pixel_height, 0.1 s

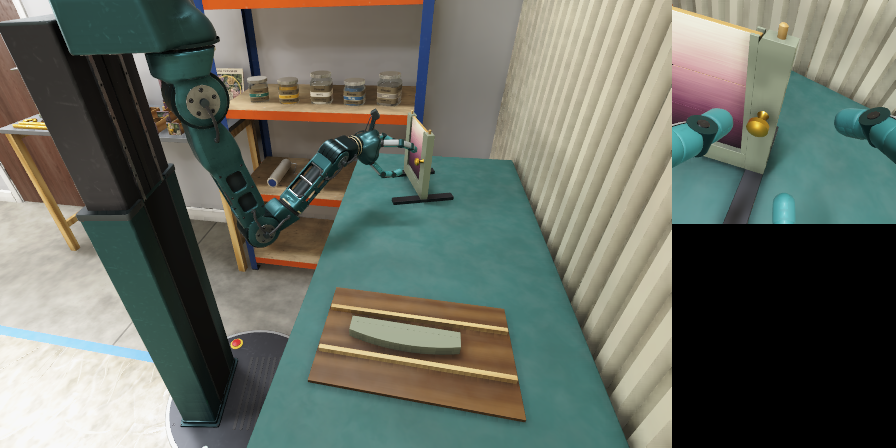R 180 455 1010, 91 35 22, 13 28 -95, 81, tips 0 -49 152, 42 24 152, -43 25 152. Base. Camera 637, -2 57 82, 100 4 0

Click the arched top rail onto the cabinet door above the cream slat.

R405168167505511516501t500500500i500500500m499501500 B500500500
